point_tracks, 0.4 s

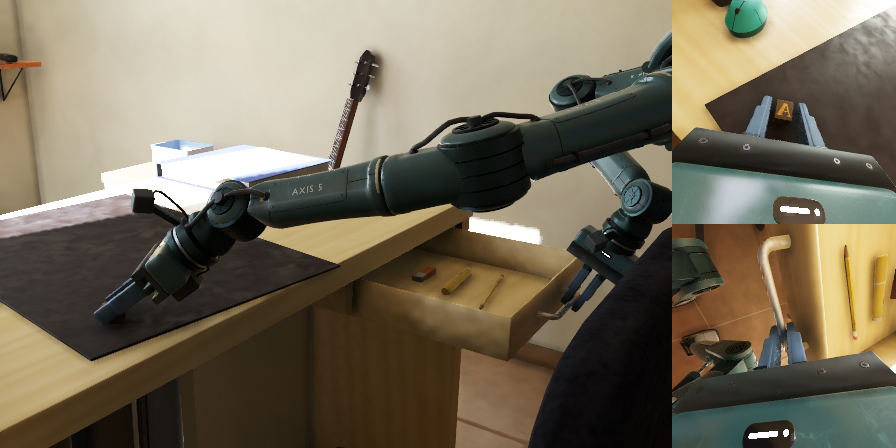R 405 131 1212, -42 80 43, -73 -58 37, 10. L -284 104 901, -79 58 19, 1 -30 95, 34. Camera 510, 0 -95 -30
0: (613.5, 244.3, 1.160)
1: (579.6, 305.0, 1.207)
2: (564.7, 294.2, 1.218)
10: (182.4, 251.5, 0.878)
11: (117.6, 296.7, 0.927)
12: (104.3, 314.5, 0.875)

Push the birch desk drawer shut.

0: (613.5, 244.3, 1.160)
1: (578.9, 304.5, 1.207)
2: (565.4, 294.7, 1.217)
10: (186.2, 247.0, 0.876)
11: (122.8, 290.0, 0.933)
12: (105.8, 312.7, 0.866)
